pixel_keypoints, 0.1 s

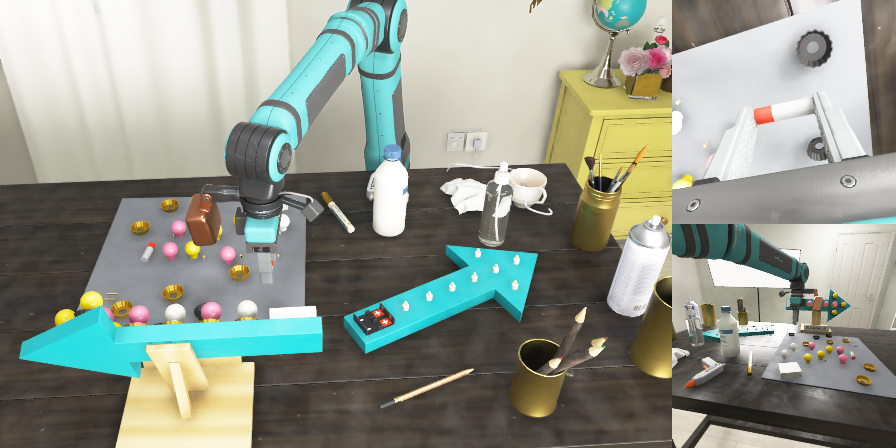R -116 71 1128, 0 80 60, -3 60 -80, 47. Camera 834, 0 -80 -60

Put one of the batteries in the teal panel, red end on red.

R454485488463553486451587491
